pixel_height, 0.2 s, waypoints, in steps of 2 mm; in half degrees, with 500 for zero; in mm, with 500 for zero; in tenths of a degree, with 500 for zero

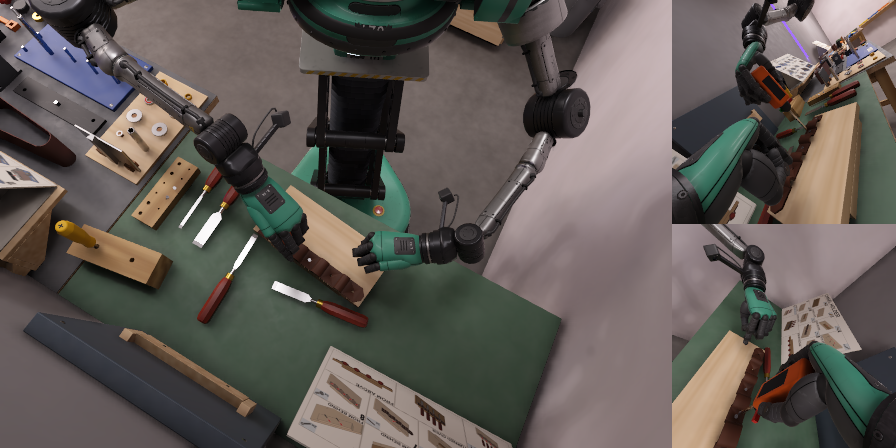R -58 710 236, 6 99 -10, 71 -11 -70, 37, tips 27 8 125, 21 61 127, 4 59 129, -13 72 121, -27 92 108. L 82 804 218, -50 86 0, 86 50 1, 0, tips 21 -44 81, 18 -48 125, 6 -44 74, -10 -40 66, -22 -39 60. Base. Camera 1732, 3 94 33, 100 -4 0

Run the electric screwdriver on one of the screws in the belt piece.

R289227511499500499485t497513500i499494498m500492496r500500500l500500500 L360251464t500500500i499500500r500500500l500500500 B500500500
